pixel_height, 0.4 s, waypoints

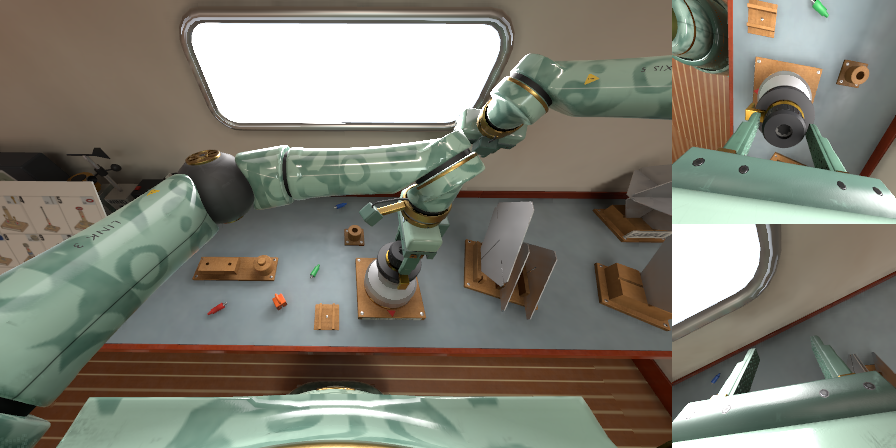R 308 307 464, 15 82 55, 97 0 -26, 72. L 134 388 231, 0 100 0, 7 0 100, 64. Base. Head 0 52. Camera 571, 0 79 62, 100 0 0

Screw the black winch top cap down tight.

R466148264501500500500 L402251182500487500500 B500500500 E501500
